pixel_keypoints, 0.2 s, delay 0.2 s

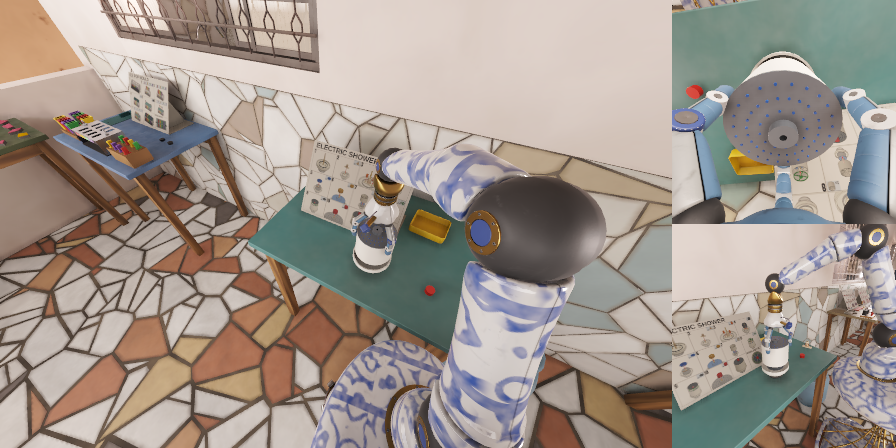R 124 31 691, -1 65 76, -39 -70 59, 115, tips 0 -67 147, 56 32 147, -57 32 147. Base. Camera 1527, 0 -66 -75

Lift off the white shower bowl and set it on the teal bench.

R555432384557507398537463400t500517501i476486500m524486500 B500500500
